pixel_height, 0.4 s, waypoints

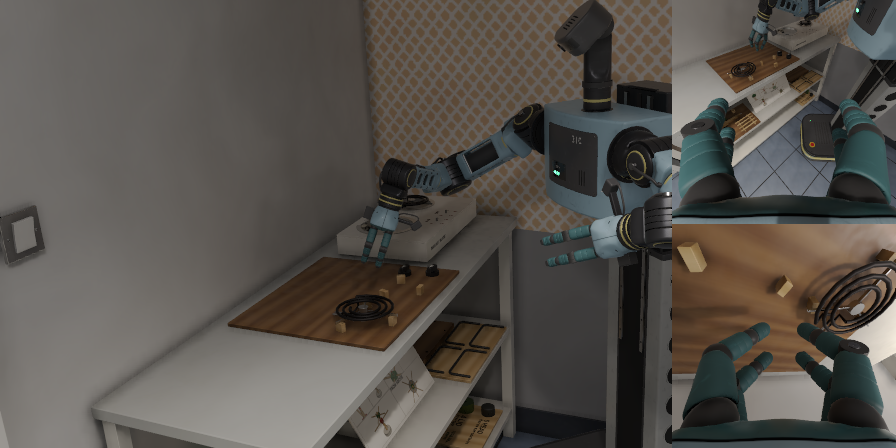R 33 663 1817, -37 92 -14, -9 -19 -98, 27, tips 19 -22 131, 19 22 131, -19 21 130, -19 -21 131. L 389 471 1273, -30 43 85, 95 2 32, 112, tips 19 66 131, 19 -66 131, -19 -66 131, -19 66 131. Base. Camera 775, -3 30 95, 100 9 0

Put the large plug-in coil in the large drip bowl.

R360288090519440515501t500500500m500500500r500500500 L583244303 B500500500
